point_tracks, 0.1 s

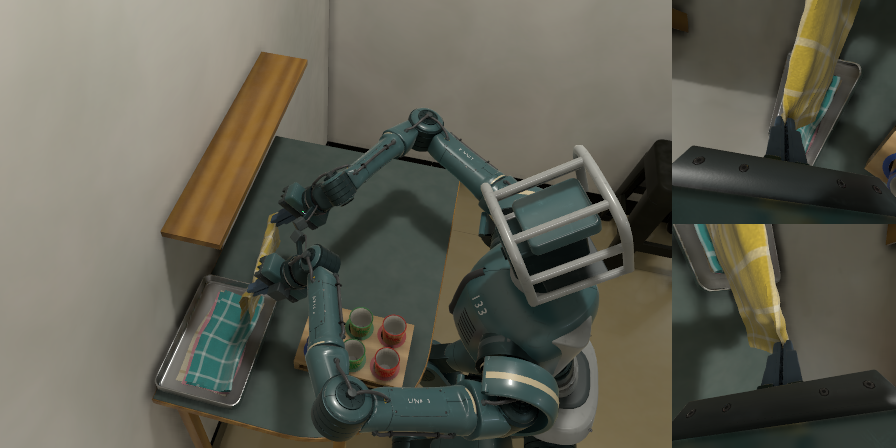R -139 -10 1434, -70 32 64, -69 -56 -47, 2. L -176 142 1308, -70 31 64, 68 56 47, 2. Base. Camera 2064, 2 -62 -78
0: (310.5, 201.9, 1.357)
1: (280.0, 221.5, 1.439)
2: (273.3, 216.4, 1.429)
10: (290.2, 274.1, 1.231)
11: (257.6, 291.0, 1.313)
12: (250.0, 285.7, 1.302)
base: (0.000, 0.000, 0.000)

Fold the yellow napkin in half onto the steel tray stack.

0: (304.9, 214.4, 1.343)
1: (272.0, 231.2, 1.423)
2: (266.1, 226.3, 1.413)
10: (282.8, 288.6, 1.218)
11: (248.6, 303.3, 1.298)
12: (239.9, 297.0, 1.285)
